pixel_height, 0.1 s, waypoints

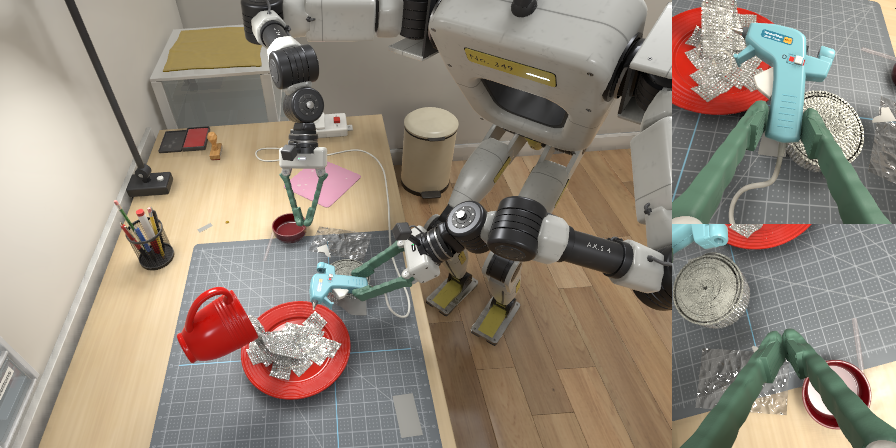R -108 732 751, -4 84 -54, -100 0 8, 0. L 13 751 584, -80 60 0, -2 -2 100, 32. Camera 837, -4 70 71, 100 5 0

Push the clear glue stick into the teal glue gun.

R301220103500500500518 L361282086500501499468
